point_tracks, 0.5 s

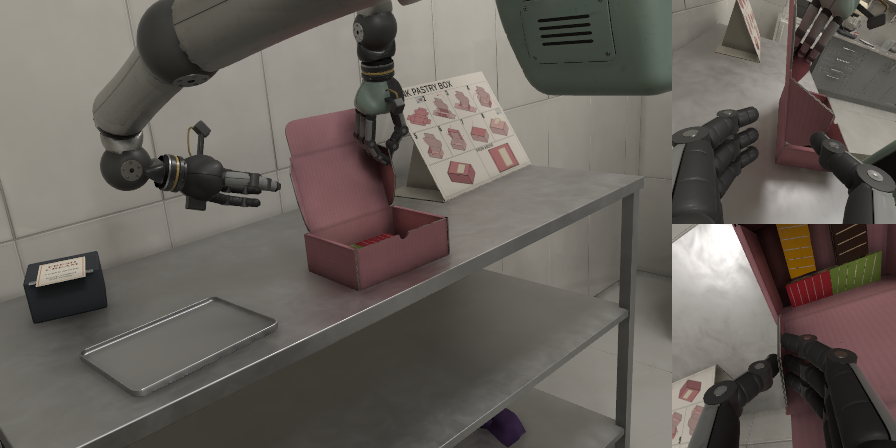R 90 -137 1209, 10 87 48, -91 27 -30, 0, tips 0 -10 145, 23 5 146, 0 6 146, -23 6 147. L -131 -63 1105, 83 11 54, 55 -5 -83, 52, tips 0 36 145, 23 -34 146, 0 -34 147, -23 -34 146. Base. Camera 1214, -10 -95 -29
0: (378.1, 90.6, 1.152)
1: (386.7, 150.3, 1.212)
2: (377.4, 152.8, 1.206)
3: (0.000, -0.010, 0.145)
4: (0.023, 0.005, 0.146)
5: (0.000, 0.006, 0.146)
6: (-0.023, 0.006, 0.147)
10: (194.9, 176.3, 1.040)
11: (269.7, 184.8, 1.075)
12: (251.3, 188.7, 1.135)
13: (0.000, 0.036, 0.145)
14: (0.023, -0.034, 0.146)
15: (0.000, -0.034, 0.147)
16: (-0.023, -0.034, 0.146)
base: (0.000, 0.000, 0.000)

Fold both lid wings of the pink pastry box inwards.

0: (378.4, 90.6, 1.151)
1: (387.1, 150.3, 1.212)
2: (377.8, 152.7, 1.206)
3: (0.000, 0.005, 0.137)
4: (0.023, -0.002, 0.143)
5: (0.000, -0.001, 0.144)
6: (-0.023, -0.005, 0.142)
10: (227.5, 171.1, 1.059)
11: (297.8, 178.0, 1.102)
12: (281.7, 182.6, 1.149)
13: (0.000, 0.028, 0.145)
14: (0.023, -0.026, 0.146)
15: (0.000, -0.025, 0.147)
16: (-0.023, -0.025, 0.147)
base: (0.000, 0.000, -0.001)
